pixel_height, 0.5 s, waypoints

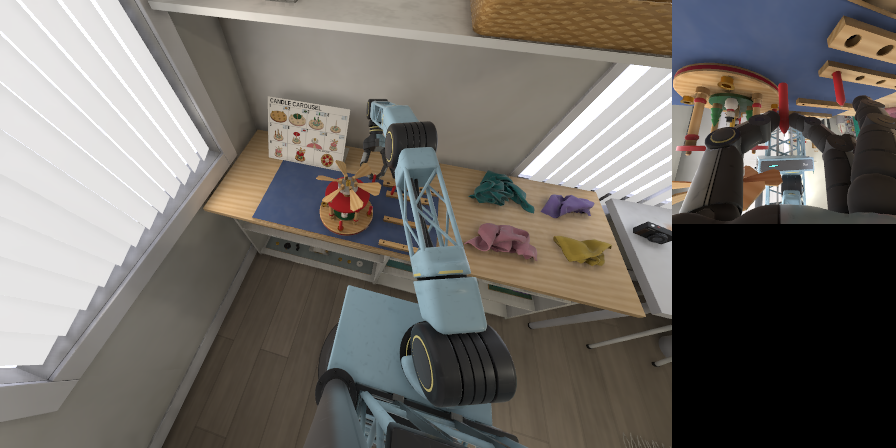R 179 775 720, 0 70 -72, 100 -4 -4, 8, tips 0 -17 175, 30 98 175, 0 15 177, -30 98 175. Base. Camera 898, 0 86 51, 100 0 0

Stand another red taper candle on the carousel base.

R354179118499549501492t500510496i500500500m500483493r500498500 B500500500
